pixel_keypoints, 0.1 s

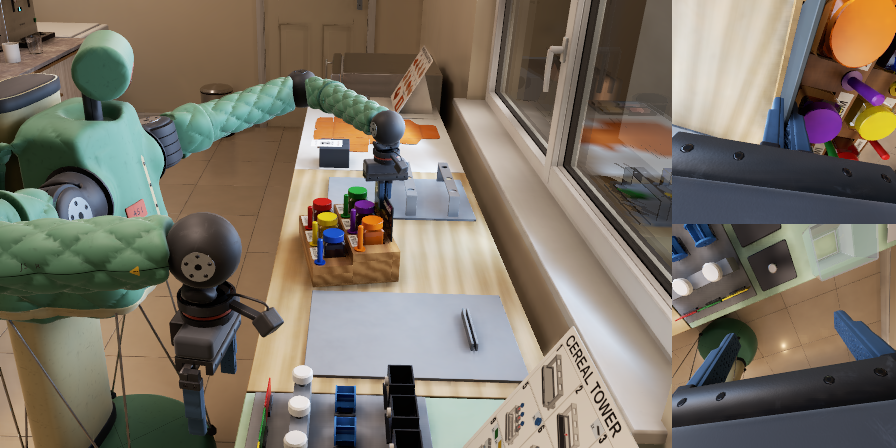R -158 218 862, -2 90 43, -17 42 -89, 110. L 127 -54 1774, -2 91 42, -99 5 -15, 3. Base. Camera 860, 2 -90 -43

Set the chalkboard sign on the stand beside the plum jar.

R372633500393705500360802500 L549407501543471501549471501 B500500500
